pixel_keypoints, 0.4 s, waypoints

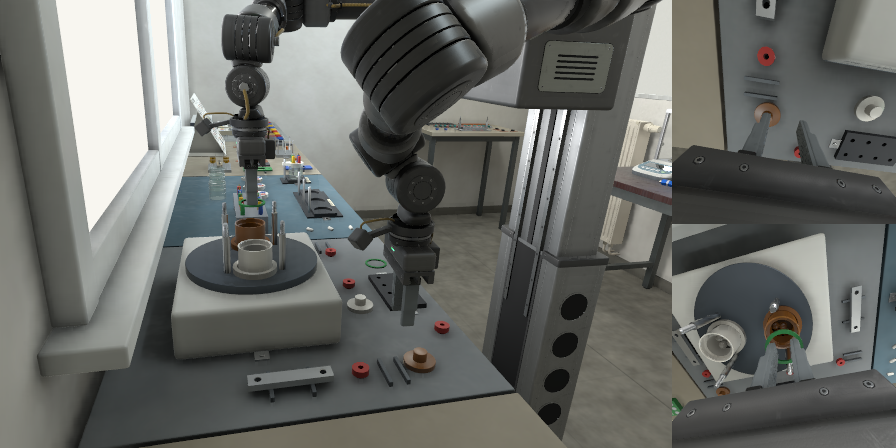R -163 -52 902, -3 94 34, -23 -33 91, 19. L 107 138 744, -3 94 33, -16 -33 93, 37. Base. Camera 454, 4 -94 -33

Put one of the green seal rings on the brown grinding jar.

R411377502414475499413465505 L593556482578646483593675483 B500500500
